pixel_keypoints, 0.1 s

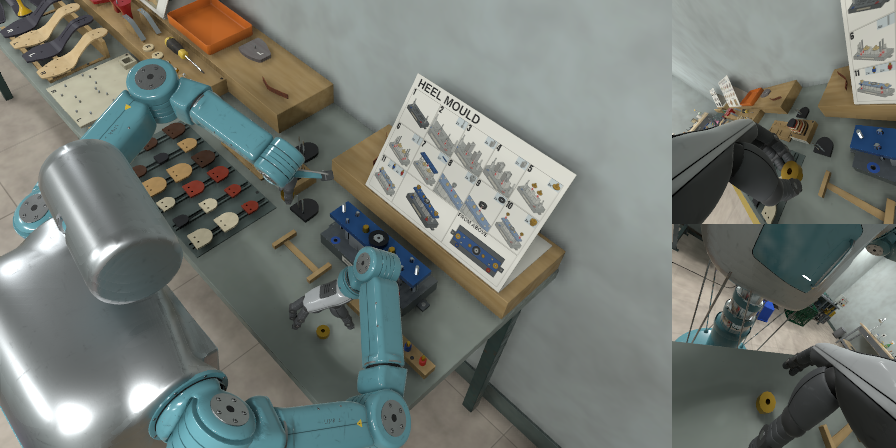R -27 209 1273, 1 63 78, -100 -5 5, 96, tips 15 -10 124, 24 105 124, 7 105 125. L -104 -67 1276, 1 63 78, 20 76 -62, 21, tips 15 -28 124, 23 -65 125, 7 -64 125. Base. Camera 1176, -1 -63 -78

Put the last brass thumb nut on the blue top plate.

R485601501512650501461645501t500508501i500496501m500495500 L446390500451458504449445496t501486496i499509497m500504498
